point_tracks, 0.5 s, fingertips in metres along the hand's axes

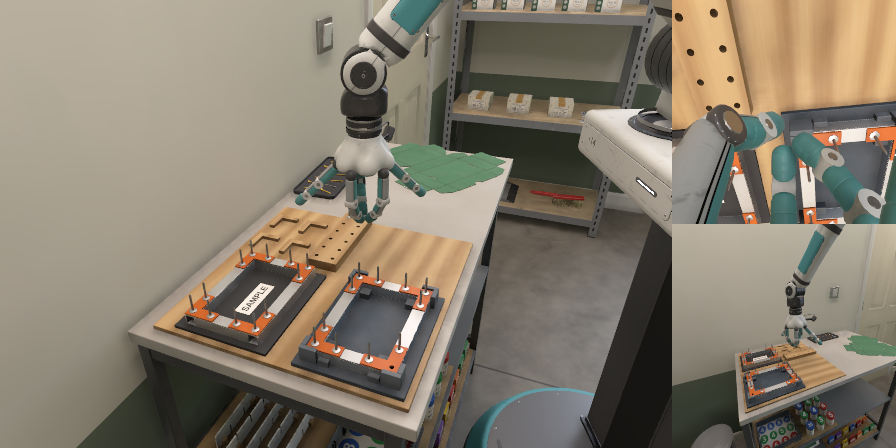R 51 -22 897, 3 87 49, 10 49 -87, 12, tips 0 -14 147, 113 -36 129, 8 11 147, -8 11 147, -113 -37 129. Base. Camera 560, -3 -87 -50
0: (363.0, 148.3, 0.838)
1: (361.7, 207.0, 0.911)
2: (364.3, 215.2, 0.884)
3 thumb: (0.000, -0.014, 0.147)
4 index: (0.113, -0.036, 0.129)
5 middle: (0.008, 0.011, 0.147)
6 ring: (-0.008, 0.011, 0.147)
7 little: (-0.113, -0.037, 0.129)
base: (0.000, 0.000, 0.000)

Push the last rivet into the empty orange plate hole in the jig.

0: (350.8, 127.3, 0.944)
1: (350.5, 181.2, 1.017)
2: (352.6, 187.9, 0.990)
6 ring: (-0.008, 0.012, 0.147)
